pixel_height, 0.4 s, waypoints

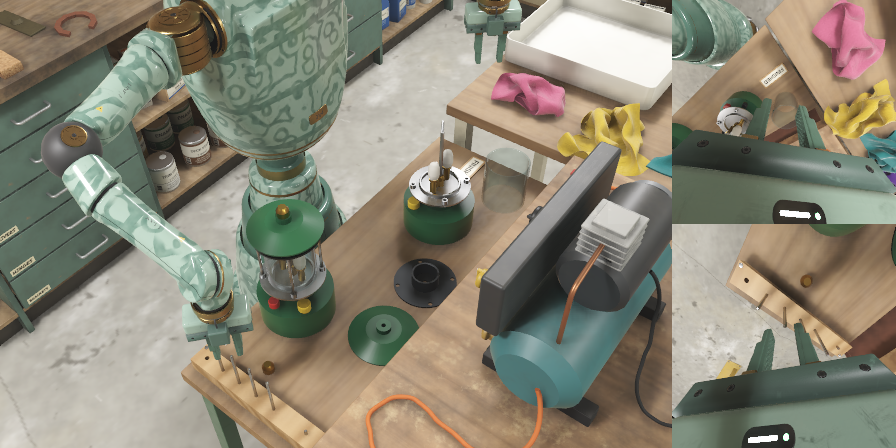R -260 1062 728, 0 100 1, 99 0 16, 29. L 277 902 1361, 0 100 0, 100 0 1, 35. Base. Camera 1209, -5 72 69, 100 6 0

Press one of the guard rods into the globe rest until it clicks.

R231359111500500500500 L488055308 B500500500
